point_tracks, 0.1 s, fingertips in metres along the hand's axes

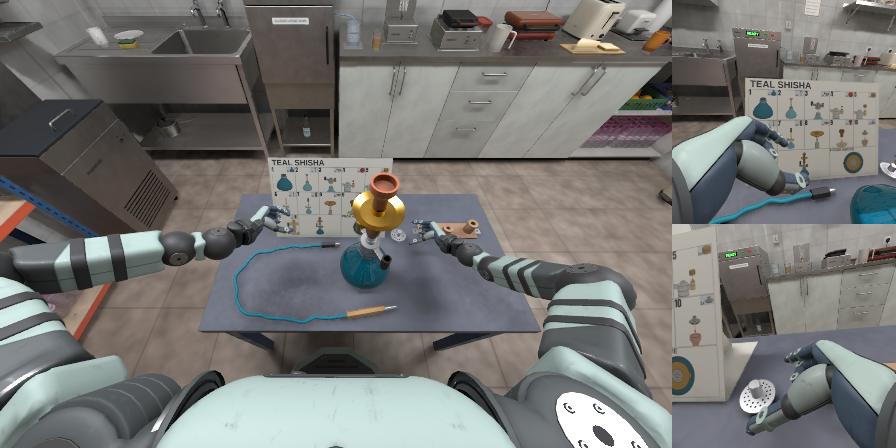R 281 28 815, -79 11 60, 31 -78 55, 58, tips 12 -10 103, 13 85 105, 5 37 63, -8 34 56. L -137 -7 639, 77 19 61, 25 79 -56, 28, tips 12 -11 104, 12 -67 106, 5 -37 62, -8 -34 55. Base. Head 0 55. Camera 1459, 0 -57 -82
0: (448.3, 227.4, 0.743)
1: (410.9, 239.4, 0.794)
2: (413.5, 222.3, 0.837)
3 thumb: (0.012, -0.010, 0.103)
4 index: (0.013, 0.085, 0.105)
5 middle: (0.005, 0.037, 0.063)
6 ring: (-0.008, 0.034, 0.056)
10: (244.3, 210.9, 0.565)
11: (288.1, 227.2, 0.625)
12: (285.9, 214.0, 0.653)
13 thumb: (0.012, -0.011, 0.104)
14 index: (0.012, -0.067, 0.106)
15 middle: (0.005, -0.037, 0.062)
16 ring: (-0.008, -0.034, 0.055)
base: (0.000, 0.000, 0.000)
head: (0.003, 0.959)

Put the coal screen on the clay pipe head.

0: (445.1, 227.6, 0.749)
1: (408.4, 238.2, 0.803)
2: (410.7, 223.8, 0.839)
3 thumb: (0.012, 0.000, 0.104)
4 index: (0.013, 0.079, 0.105)
5 middle: (0.005, 0.036, 0.063)
6 ring: (-0.008, 0.033, 0.056)
10: (244.3, 210.9, 0.565)
11: (288.0, 227.2, 0.625)
12: (285.8, 214.0, 0.653)
14 index: (0.012, -0.068, 0.106)
16 ring: (-0.008, -0.034, 0.056)
